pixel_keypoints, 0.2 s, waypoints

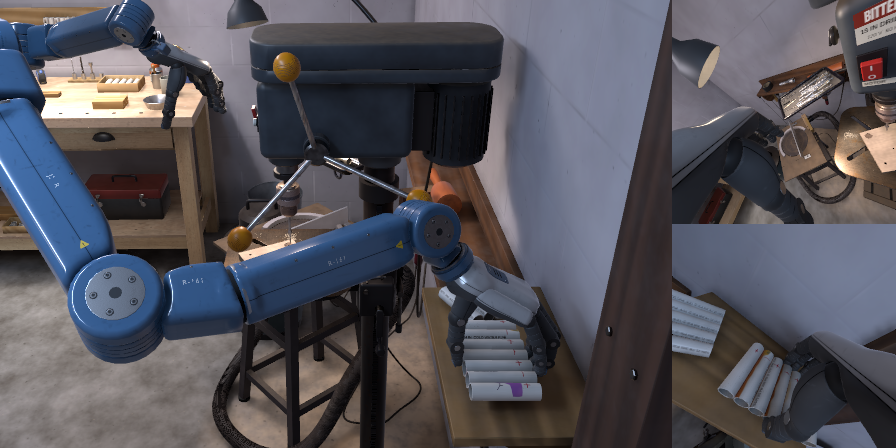R 258 213 1129, 2 90 44, 100 -3 0, 96, tips 21 9 176, 29 126 178, 6 128 178, -18 128 172, -39 124 155. L -358 -277 1738, 0 88 48, -70 34 -62, 136, tips 21 16 175, 30 -149 177, 6 -149 178, -18 -150 173, -40 -147 146. Camera 934, -1 -88 -48

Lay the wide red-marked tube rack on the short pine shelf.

R660609499624704498686701498t500528498i500484500m500489499r500495500 L353265500332347500383324500
